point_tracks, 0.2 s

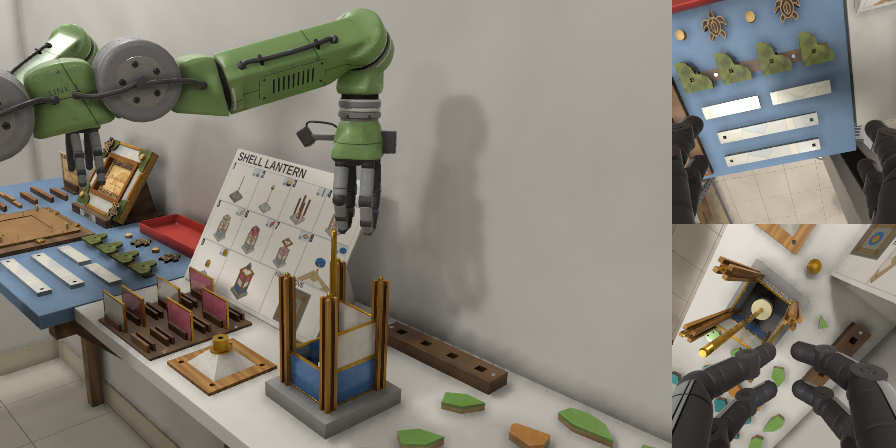R 31 -2 1002, -1 97 22, 20 -22 96, 11, tips 18 -14 146, 18 13 146, -18 14 147, -18 -14 147. L -523 -108 1437, -1 95 30, 47 27 -84, 126, tips 18 74 147, 18 -74 147, -18 -74 147, -18 74 147. Base. Camera 561, 1 -95 -30
0: (358.0, 139.1, 0.975)
1: (354.3, 223.8, 0.987)
2: (358.0, 219.3, 1.017)
3: (0.018, -0.014, 0.146)
4: (0.018, 0.013, 0.146)
5: (-0.018, 0.014, 0.147)
6: (-0.018, -0.014, 0.147)
10: (79.2, 113.7, 1.400)
11: (91.0, 178.8, 1.375)
12: (79.5, 164.1, 1.498)
13: (0.018, 0.074, 0.147)
14: (0.018, -0.074, 0.147)
15: (-0.018, -0.074, 0.147)
16: (-0.018, 0.074, 0.147)
base: (0.000, 0.000, 0.000)

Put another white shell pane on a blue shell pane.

0: (345.0, 139.0, 0.988)
1: (343.6, 222.7, 1.000)
2: (344.2, 217.9, 1.031)
4: (0.018, 0.014, 0.146)
10: (79.1, 113.7, 1.400)
11: (90.9, 178.7, 1.375)
12: (79.4, 164.1, 1.498)
